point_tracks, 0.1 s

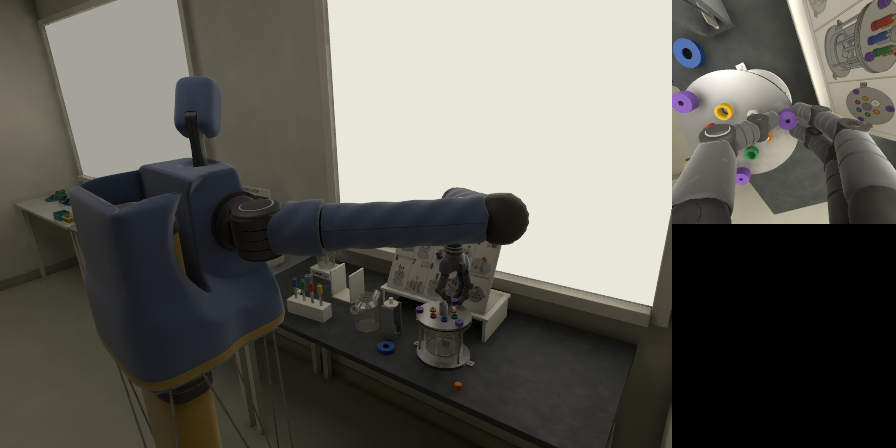R 412 263 1520, 7 94 32, 91 -19 36, 14, tips 0 -17 175, 15 20 178, -15 18 178. Base. Camera 954, -6 -94 -33
0: (453.0, 266.8, 1.482)
1: (448.4, 299.1, 1.514)
2: (456.2, 296.7, 1.526)
3: (0.000, -0.017, 0.175)
4: (0.015, 0.020, 0.178)
5: (-0.015, 0.018, 0.178)
base: (0.000, 0.000, 0.000)

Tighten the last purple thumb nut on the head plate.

0: (452.8, 266.9, 1.482)
1: (449.6, 298.7, 1.518)
2: (454.6, 297.4, 1.524)
3: (0.000, -0.009, 0.172)
4: (0.015, 0.014, 0.176)
5: (-0.015, 0.011, 0.176)
